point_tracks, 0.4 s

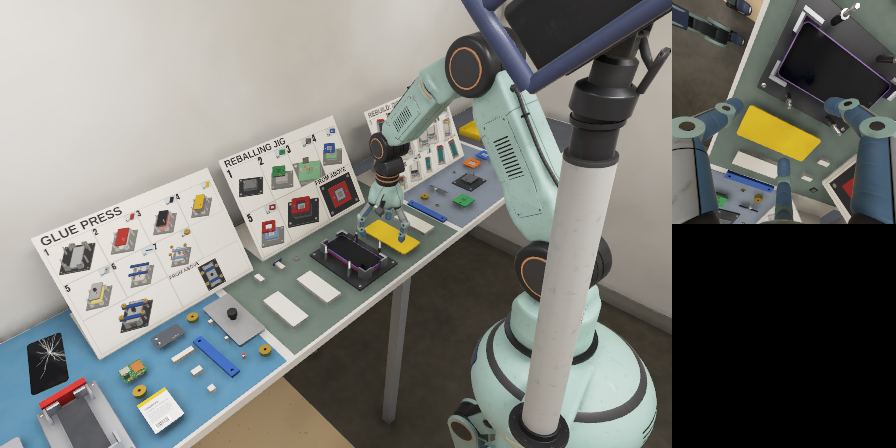R 132 11 1230, 2 80 59, -70 -42 58, 101, tips 0 -59 147, 51 29 147, -51 29 147. Base. Camera 839, -1 -80 -59
0: (385.6, 189.9, 1.159)
1: (400.8, 236.8, 1.195)
2: (367.0, 218.1, 1.265)
3: (0.000, -0.059, 0.147)
4: (0.051, 0.029, 0.147)
5: (-0.051, 0.029, 0.147)
base: (0.000, 0.000, 0.000)

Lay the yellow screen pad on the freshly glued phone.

0: (403.4, 190.0, 1.209)
1: (417.5, 235.0, 1.245)
2: (384.1, 217.1, 1.315)
